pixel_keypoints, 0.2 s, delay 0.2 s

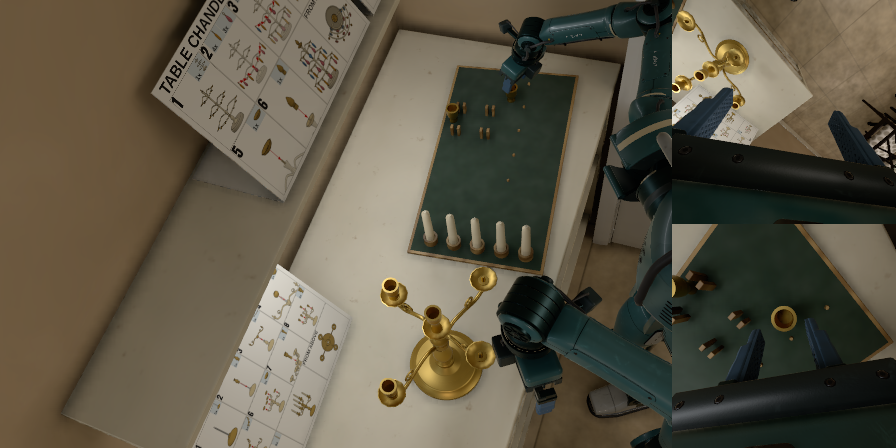R 447 -358 1886, 3 32 95, 72 -67 20, 48. L 267 198 1049, 21 48 85, 22 83 -52, 110. Base. Camera 1626, -21 -48 -85

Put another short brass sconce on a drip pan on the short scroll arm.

R686249503667299503685274503 L691666500 B500500500
